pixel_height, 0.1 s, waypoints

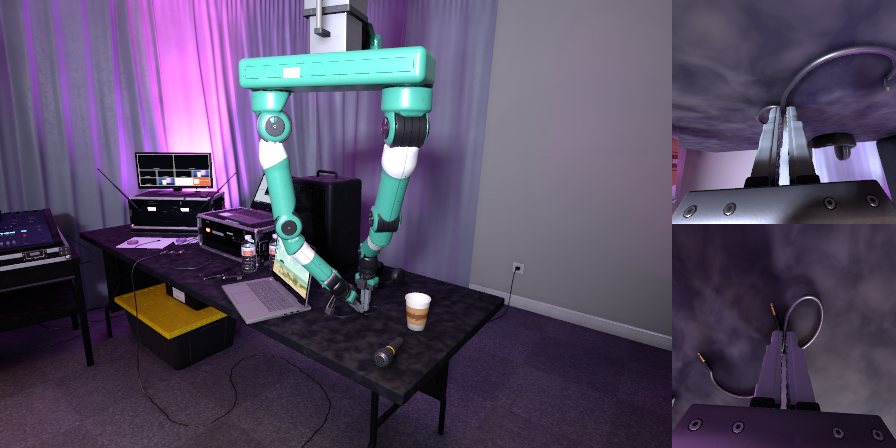R 120 667 1395, -2 99 16, 78 12 -62, 4. L 98 666 1375, 46 70 54, -76 0 65, 7. Base. Camera 688, 0 24 97, 100 -1 0

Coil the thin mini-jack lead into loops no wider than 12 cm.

R364305024507486491496 L353312014500504500519 B500500500
